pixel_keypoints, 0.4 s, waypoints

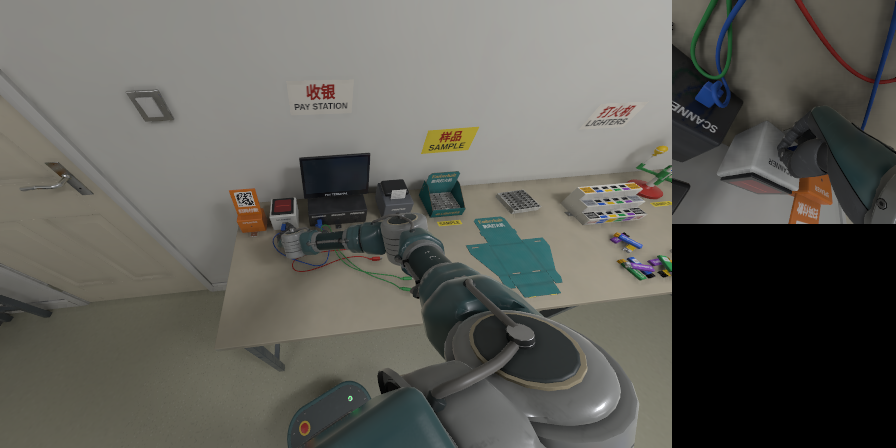R -182 1 870, -36 -67 66, -8 72 69, 0, tips 13 50 120, 16 56 123, 7 45 62, -10 43 56, -22 42 51. Base. Head -27 51. Camera 1541, 0 -63 -77

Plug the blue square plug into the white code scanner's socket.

R457532502450493497450502506t502494504i499503502m499498512r500497510l500497509 B500500499
